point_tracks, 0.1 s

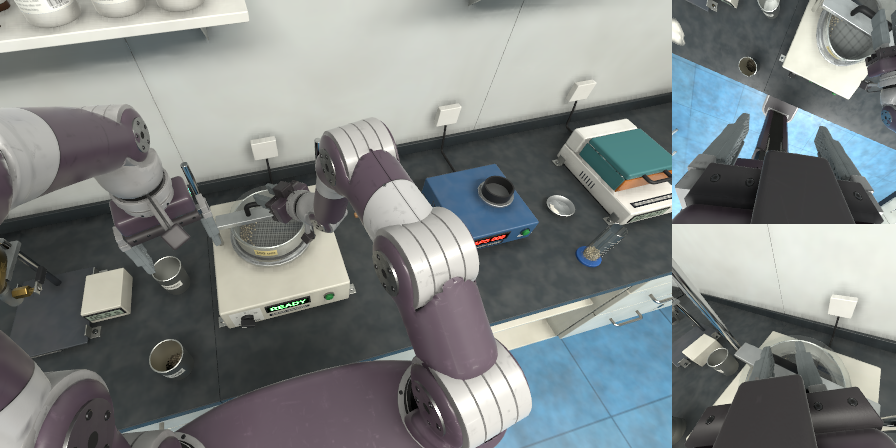R -175 -73 889, -71 -23 67, 63 -63 45, 32. L -242 39 564, 0 59 81, 87 -40 29, 94. Camera 961, 0 -59 -81
0: (295.1, 202.8, 0.809)
1: (256.6, 199.8, 0.877)
2: (271.9, 187.2, 0.901)
10: (148.6, 198.4, 0.467)
11: (216.0, 233.0, 0.580)
12: (143.6, 263.3, 0.547)

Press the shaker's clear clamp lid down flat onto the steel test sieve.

0: (310.7, 209.3, 0.777)
1: (264.4, 209.9, 0.838)
2: (289.6, 188.3, 0.876)
10: (148.7, 200.0, 0.464)
11: (216.3, 234.3, 0.577)
12: (143.6, 264.9, 0.545)
